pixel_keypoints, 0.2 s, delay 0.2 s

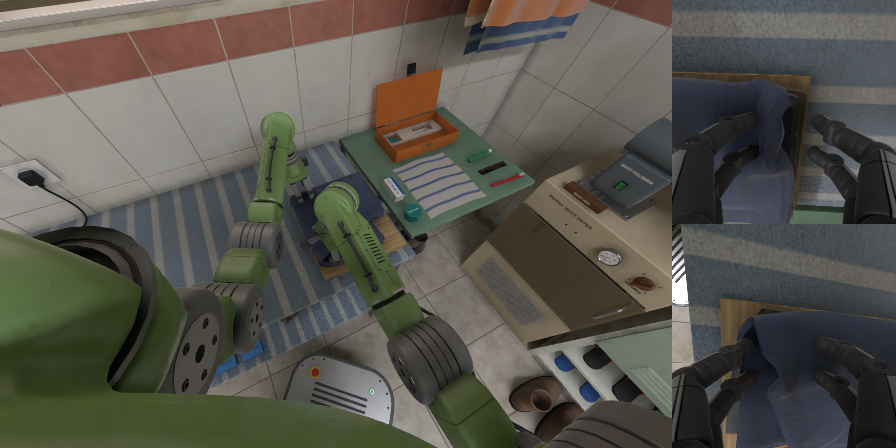R -18 63 741, -8 41 91, -57 -77 30, 59, tips 18 -37 146, 18 38 147, -18 38 146, -18 -37 146. L -114 -109 853, 14 53 84, -42 -73 53, 51, tips 18 34 147, 18 -33 147, -18 -33 146, -18 33 146. Base. Camera 1541, 0 -55 -83

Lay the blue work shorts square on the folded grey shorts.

R497510494503551493486516497t501498501i500501500m500501501r500496501 L454411502462440498468458505t500501500i500500499m500500500r500500500 B500500500
